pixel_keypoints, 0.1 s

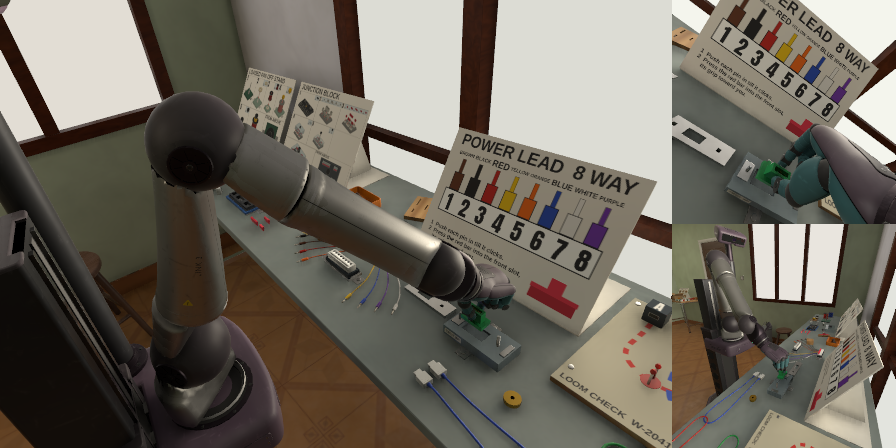R 256 154 769, 18 75 63, 79 -49 36, 4, tips 15 31 124, 16 55 126, 7 45 63, -10 42 56, -22 42 51. Base. Camera 650, -12 -84 -53

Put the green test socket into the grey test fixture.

R642568510636639511643630508t501512496i502489495m500499501r500499501l501499501 B500500500
